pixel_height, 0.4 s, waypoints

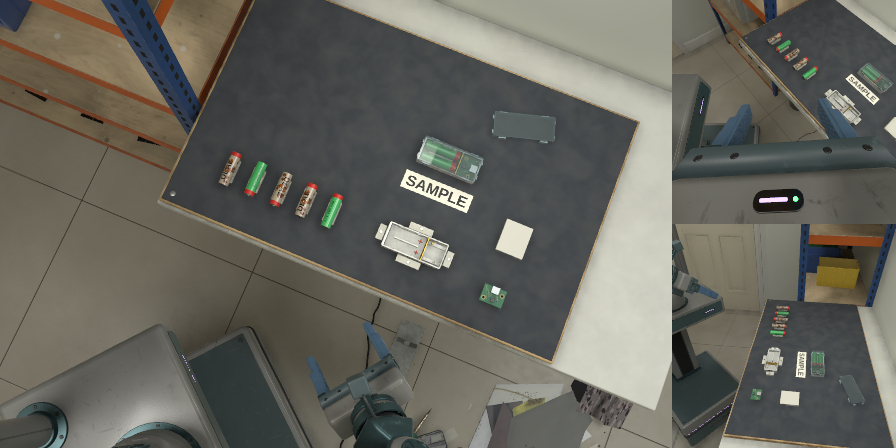R 10 1074 23, -32 67 67, 85 -10 51, 82. Camera 1347, 0 98 18, 100 0 0

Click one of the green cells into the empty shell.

R341266168497459506500
